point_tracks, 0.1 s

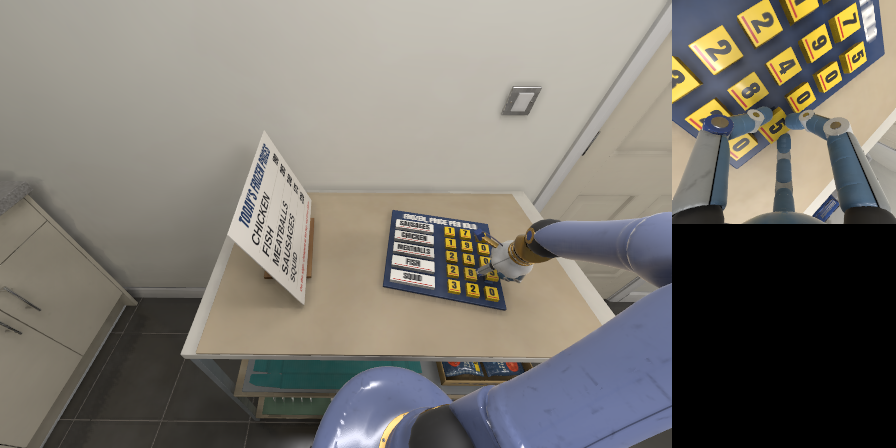R 428 122 754, 10 38 92, 95 -32 3, 22, tips 0 -24 146, 9 5 142, -20 12 147. Base. Camera 682, 0 -70 -71
0: (513.8, 256.0, 0.643)
1: (484.6, 270.3, 0.753)
2: (499.1, 265.3, 0.754)
3: (0.000, -0.024, 0.146)
4: (0.009, 0.005, 0.142)
5: (-0.020, 0.012, 0.147)
base: (0.000, 0.000, 0.000)

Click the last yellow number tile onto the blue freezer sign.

0: (510.6, 258.0, 0.650)
1: (485.6, 271.4, 0.760)
2: (494.8, 268.2, 0.760)
3: (0.000, -0.015, 0.143)
4: (0.009, 0.005, 0.141)
5: (-0.013, 0.001, 0.142)
